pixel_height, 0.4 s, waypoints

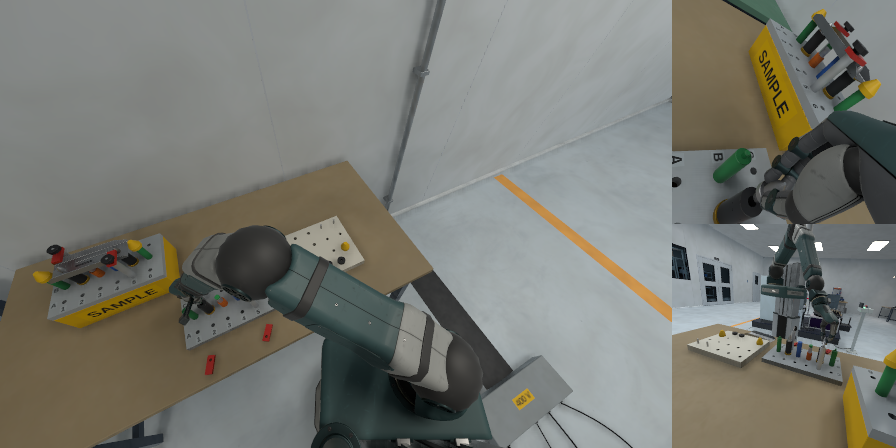R -445 765 266, 0 100 0, -94 0 35, 5, tips 16 35 124, 24 56 126, 7 55 125. Base. Head 0 54. Camera 898, 0 81 59, 100 0 0

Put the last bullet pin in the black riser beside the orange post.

R195299128502498502495t502512496i498493497m500494497 B500500500
